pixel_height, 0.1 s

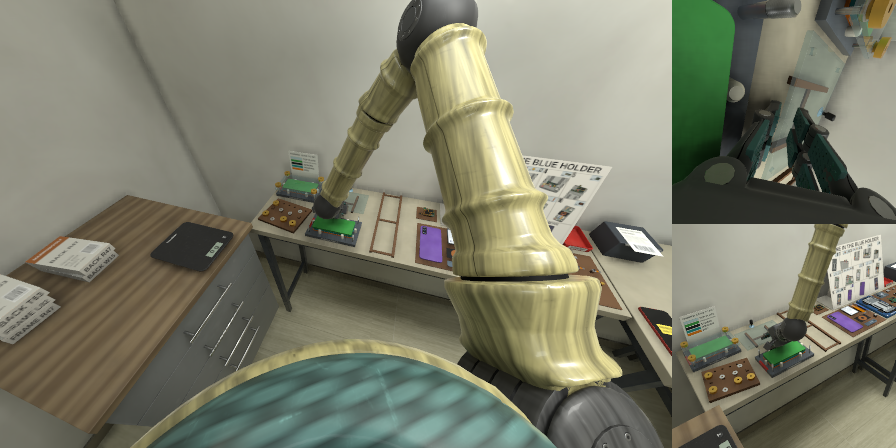R 19 637 710, 21 68 71, 20 -74 65, 20. Base. Head -19 46. Camera 664, 0 72 70, 100 0 0

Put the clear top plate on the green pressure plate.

R340207025500500500501 B500500500 E501500
